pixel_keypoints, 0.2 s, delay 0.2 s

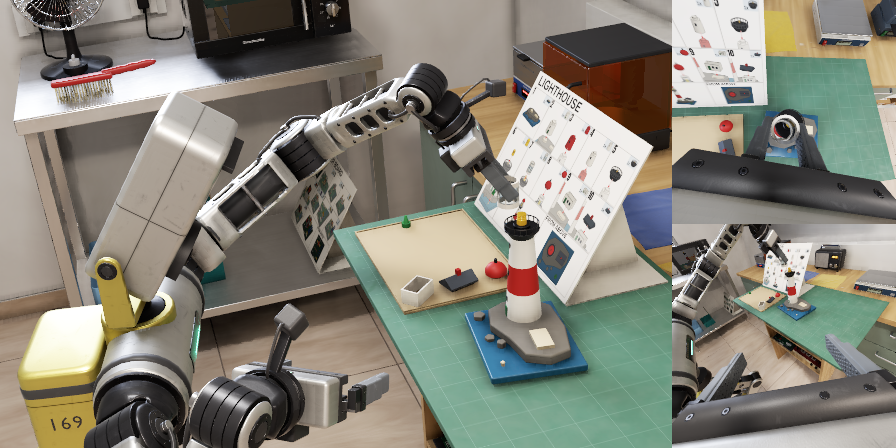R -6 170 1093, 44 -4 90, 90 6 -43, 110. L 264 -57 1517, 66 67 34, -1 46 -89, 33. Base. Camera 927, -10 -88 -46

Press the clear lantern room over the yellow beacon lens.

R441758500 L622362499672452501667435496 B500500500
